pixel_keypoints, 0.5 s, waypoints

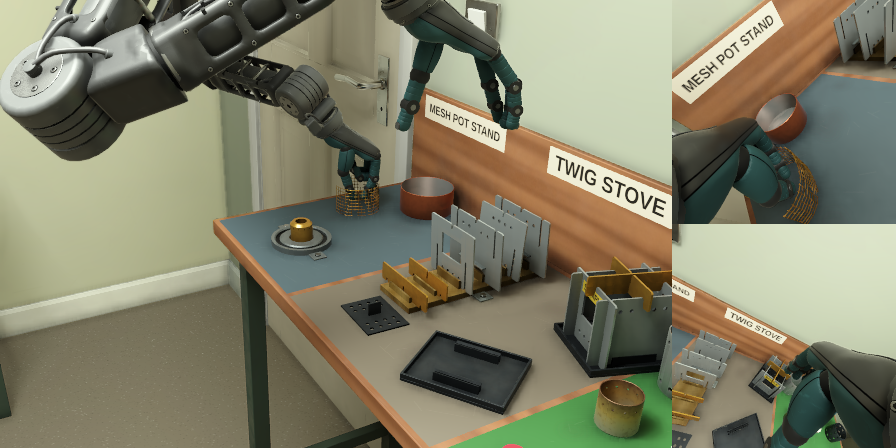R 134 -121 852, 0 91 42, 98 -9 20, 96, tips 15 -12 123, 21 106 124, 4 106 125, -13 107 122. L 42 -58 1407, -2 91 42, -97 8 -22, 0, tips 15 -37 124, 16 -58 125, 7 -44 74, -10 -40 66. Base. Camera 571, 0 -91 -42

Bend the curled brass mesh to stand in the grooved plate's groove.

L523351496516444496526442496t502482495i503517496m500500498r500500498
